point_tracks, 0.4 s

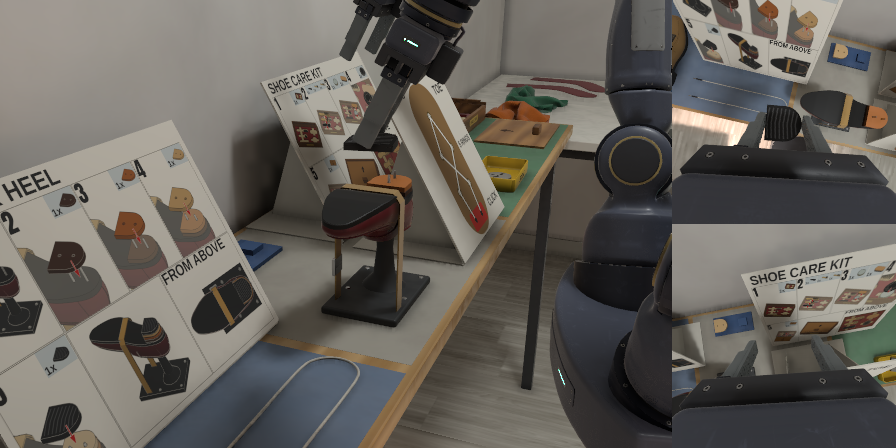R 40 -285 1228, -40 75 52, 49 -30 82, 78. L 39 -102 800, -43 80 41, 26 -33 91, 52. Camera 479, 0 -94 -35
0: (392.7, -20.9, 1.165)
1: (345.5, 50.8, 1.188)
2: (373.5, 43.9, 1.268)
10: (426.0, 22.7, 0.750)
11: (379.0, 119.5, 0.833)
12: (364.4, 134.1, 0.768)

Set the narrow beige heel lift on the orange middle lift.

0: (352.6, 15.4, 1.122)
1: (304.6, 89.2, 1.143)
2: (334.5, 79.4, 1.224)
10: (425.4, 22.9, 0.750)
11: (377.7, 120.5, 0.828)
12: (365.0, 133.3, 0.772)
